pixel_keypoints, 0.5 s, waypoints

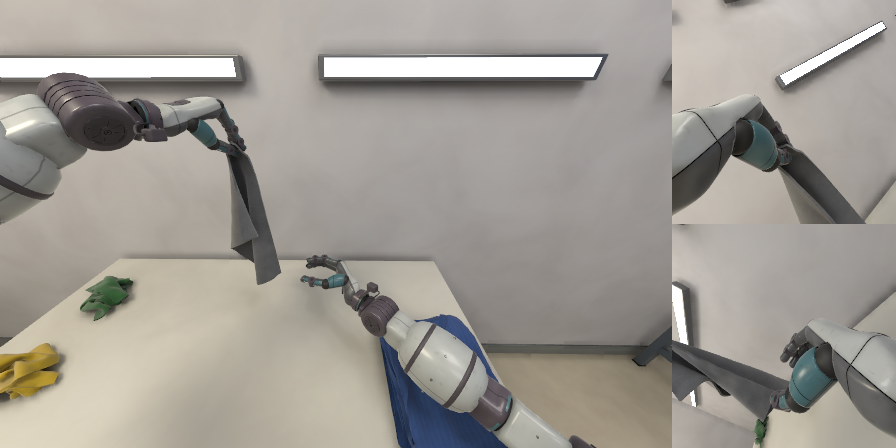R -84 149 716, -99 -12 5, 10 -49 87, 57, tips 21 19 153, 30 97 154, 6 96 155. L -249 -192 556, 29 34 89, -33 91 -24, 0, tips 20 -49 153, 30 -64 155, 4 -62 155. Base. Head 0 30. Camera 1524, 0 -87 -50

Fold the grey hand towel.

R510575500470581494475554505t500499500i500500501m500501500 L359326501398389501401379501t507463483i498528487m502512493 B500500500
